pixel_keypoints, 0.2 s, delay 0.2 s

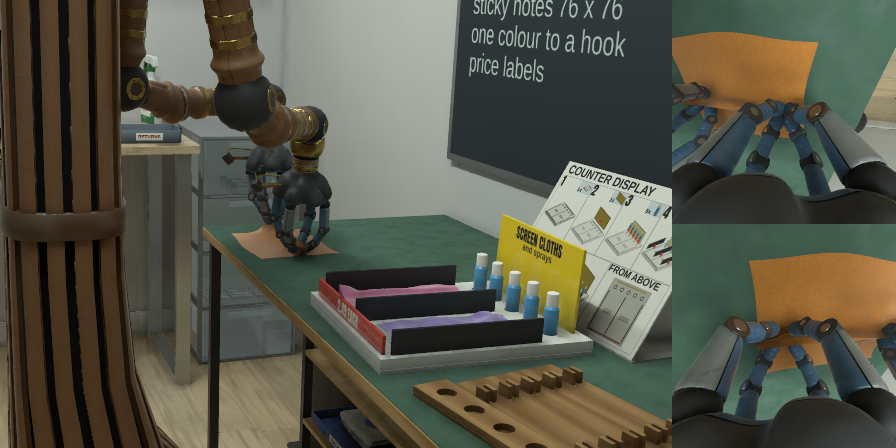R -89 42 2126, -11 92 38, 38 -31 87, 27, tips 0 -23 179, 22 0 180, 0 24 179, -23 0 179. L -156 -19 2271, 2 100 7, -93 0 37, 2, tips 0 11 180, 12 1 181, -1 -11 181, -12 -2 180. Base. Camera 548, 4 -97 -23

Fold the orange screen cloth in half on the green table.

R465455499458531502464525496t500508500i491500499m500492500r508500500 L434414500433487499439487501t500489494i481499489m501520488r518502490 B500500500
